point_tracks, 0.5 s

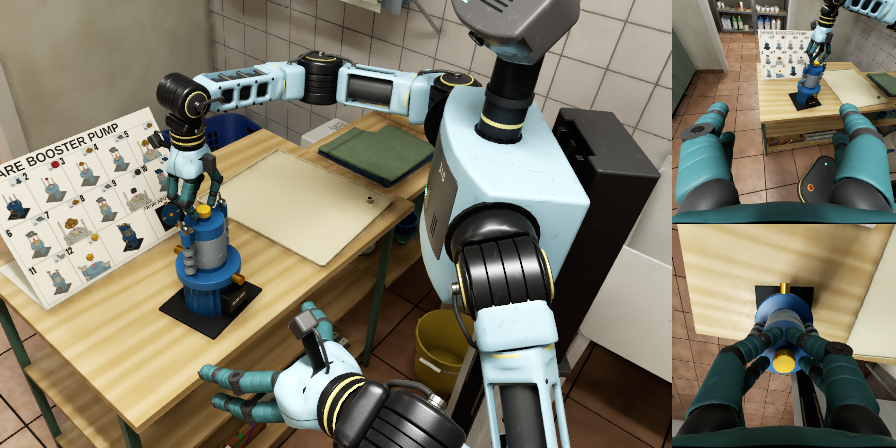R -270 -38 1038, -8 78 62, 46 -53 72, 0, tips 19 -8 131, 19 9 131, -19 25 131, -19 -24 131. L -74 143 597, -59 -14 79, 76 -42 50, 112, tips 19 66 131, 19 -66 131, -19 -66 131, -19 66 131. Base. Camera 1670, 8 -78 -62
0: (188.3, 148.9, 0.963)
1: (190.4, 205.8, 1.030)
2: (197.3, 200.4, 1.045)
3: (0.019, -0.008, 0.131)
4: (0.019, 0.009, 0.131)
5: (-0.019, 0.025, 0.131)
6: (-0.019, -0.024, 0.131)
10: (332.0, 395.8, 0.502)
11: (314.1, 322.3, 0.629)
12: (215.4, 387.2, 0.564)
13: (0.019, 0.066, 0.131)
14: (0.019, -0.066, 0.131)
15: (-0.019, -0.066, 0.131)
16: (-0.019, 0.066, 0.131)
base: (0.000, 0.000, 0.000)

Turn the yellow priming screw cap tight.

0: (186.2, 150.7, 0.957)
1: (190.8, 208.3, 1.024)
2: (193.4, 201.8, 1.040)
4: (0.019, 0.008, 0.131)
5: (-0.019, 0.024, 0.131)
6: (-0.019, -0.025, 0.131)
10: (332.0, 396.0, 0.502)
11: (314.1, 322.5, 0.629)
12: (215.3, 387.4, 0.564)
